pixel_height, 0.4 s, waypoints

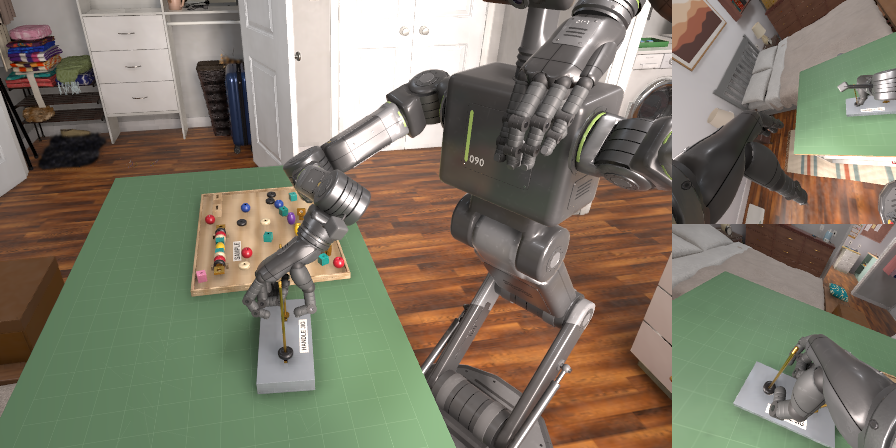R -89 536 604, 3 95 -31, -100 0 -9, 22, tips 17 21 106, 17 73 107, 7 43 74, -10 40 65, -22 40 58. L 233 205 539, 0 100 0, 77 0 64, 96, tips 15 12 123, 21 -106 124, 4 -106 125, -13 -107 122, -28 -104 102. Base. Camera 643, 0 51 86, 100 0 0

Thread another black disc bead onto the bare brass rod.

R275264204500504500501t499500500i500500500m500500501r500500500l500499501 L534140438 B500500500
